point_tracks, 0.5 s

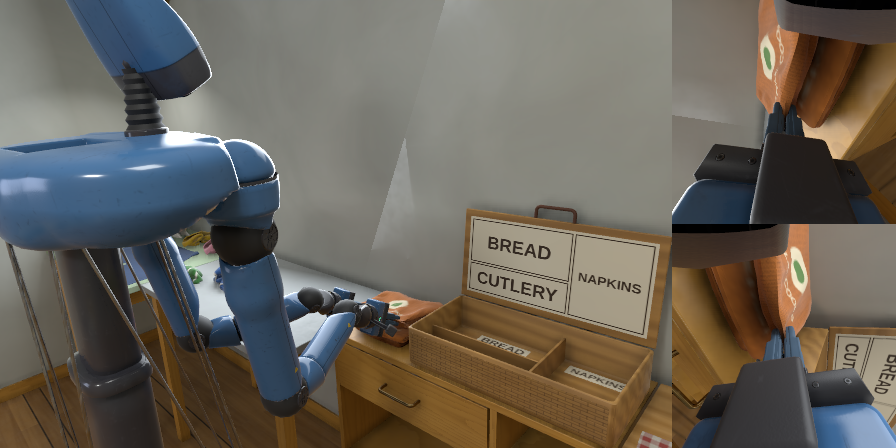R 170 283 1418, 63 22 74, 24 -97 8, 7. L 82 266 1507, 70 23 68, -27 96 -5, 7. Base. Camera 1547, -7 -96 -27
0: (368.8, 315.8, 1.329)
1: (391.4, 323.3, 1.417)
2: (393.5, 314.3, 1.419)
10: (334.4, 303.2, 1.425)
11: (359.9, 311.8, 1.506)
12: (362.2, 303.6, 1.507)
base: (0.000, 0.000, 0.000)

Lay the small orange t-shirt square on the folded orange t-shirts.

0: (367.5, 321.5, 1.324)
1: (390.7, 326.8, 1.413)
2: (392.6, 317.6, 1.414)
10: (332.8, 308.1, 1.421)
11: (359.1, 314.5, 1.502)
12: (361.0, 307.1, 1.502)
